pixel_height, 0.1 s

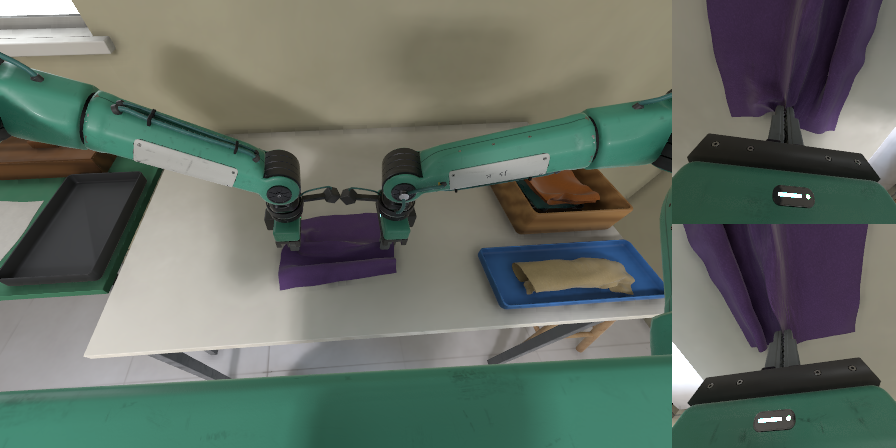R 112 541 352, -1 100 0, -5 0 100, 2. L -95 541 349, 1 100 0, 5 0 -100, 2. Head -3 53. Camera 571, 0 80 60, 100 0 0

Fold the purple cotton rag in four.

R385236050500500500498 L293237050500500500499
